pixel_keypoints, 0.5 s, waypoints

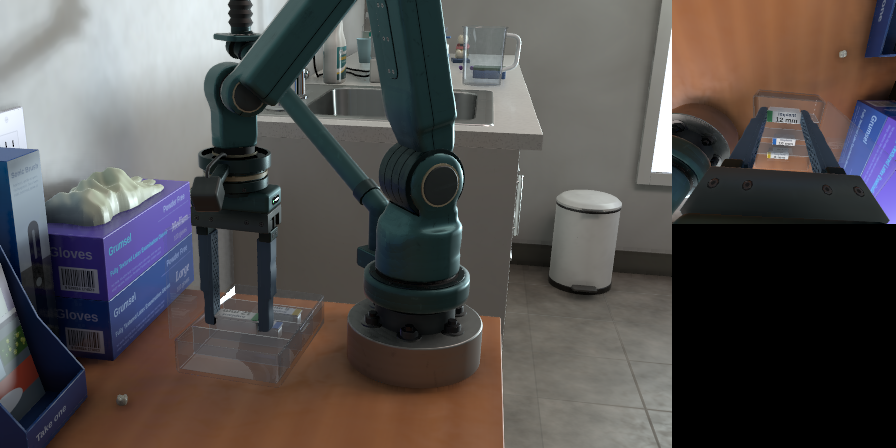R -100 94 781, -2 95 31, -96 -10 25, 47. Camera 397, 1 -95 -31

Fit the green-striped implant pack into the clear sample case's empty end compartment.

R401535520431701520377688518
